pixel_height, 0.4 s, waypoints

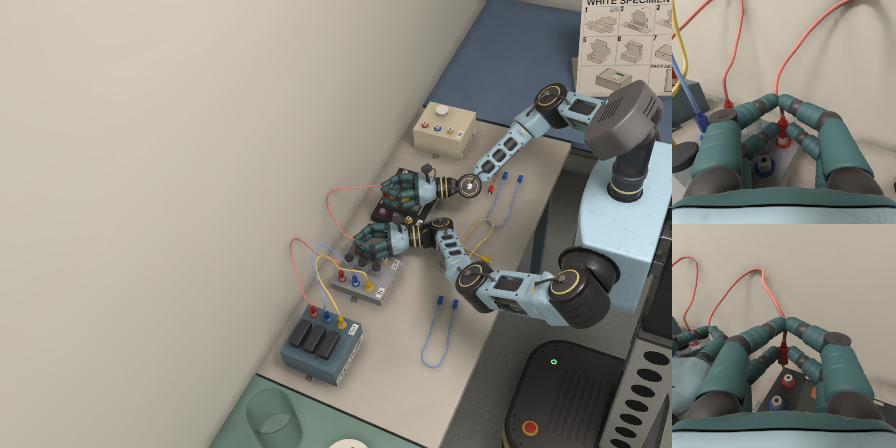R -61 1495 1317, -100 2 4, 4 0 100, 0, tips 18 -4 132, 19 8 131, -19 10 130, -19 -11 130. L -146 1542 1189, -100 2 -1, -1 1 100, 0, tips 18 0 129, 19 -12 130, -19 -12 130, -19 10 130. Base. Camera 1615, -10 77 63, 99 13 0

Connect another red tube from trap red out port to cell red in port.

R386191120500500500501t500533474i500456461m500457463r500542464 L358241074500500500517t500518502i500495501m500495501r500508501 B500500500
